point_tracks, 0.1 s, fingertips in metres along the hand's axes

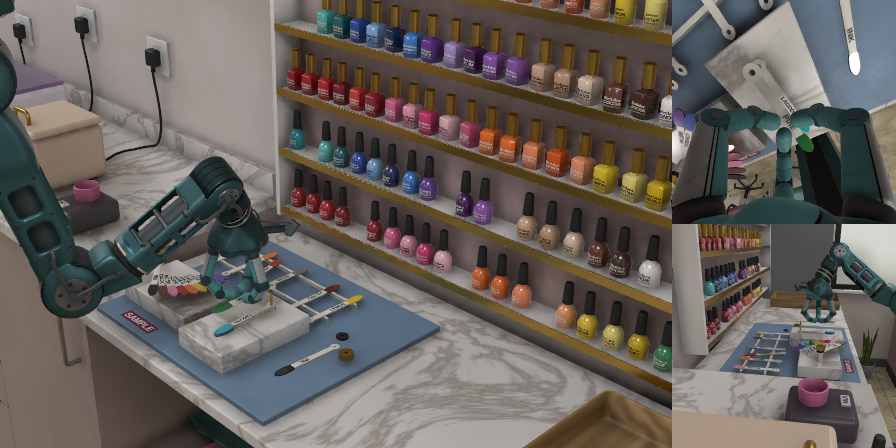R -160 126 1658, 1 92 39, -29 37 -88, 12, tips 0 -13 136, 15 9 138, -11 6 136. Base. Camera 1709, -1 -91 -43
0: (236.0, 232.7, 1.611)
1: (242.8, 294.4, 1.672)
2: (235.6, 302.8, 1.643)
3 thumb: (0.000, -0.013, 0.136)
4 index: (0.015, 0.009, 0.138)
5 middle: (-0.011, 0.006, 0.136)
base: (0.000, 0.000, 0.000)

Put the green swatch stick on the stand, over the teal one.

0: (236.0, 233.9, 1.612)
1: (242.5, 295.9, 1.671)
2: (236.1, 303.3, 1.646)
3 thumb: (0.000, -0.013, 0.135)
4 index: (0.011, 0.006, 0.136)
5 middle: (-0.009, 0.006, 0.135)
